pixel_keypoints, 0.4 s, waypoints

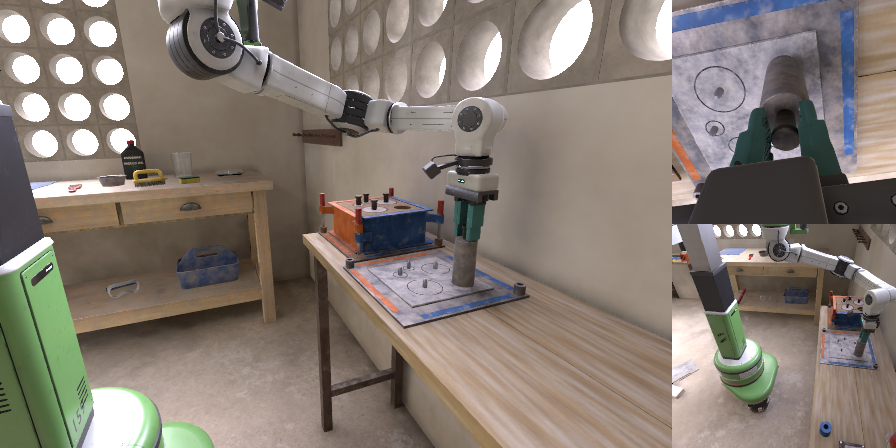R 271 16 697, 2 96 27, 35 25 -90, 25. Base. Camera 335, -3 -96 -27

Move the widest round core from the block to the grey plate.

R634423500621505505639515494 B500499500
